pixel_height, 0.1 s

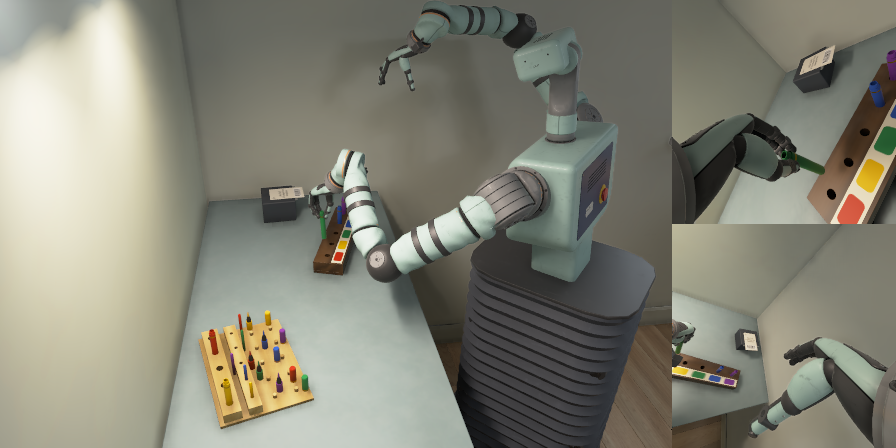R 157 439 1477, 0 100 0, -78 0 63, 81, tips 13 -10 103, 18 89 104, 3 90 105. L -52 773 1358, 0 100 -1, 88 0 -48, 7, tips 12 -29 105, 20 -49 106, 6 -48 106. Base. Camera 934, -1 51 86, 100 2 0

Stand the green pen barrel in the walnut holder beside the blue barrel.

R396083496 L329209148501509500493t500492498i499503499m500505498 B500500500
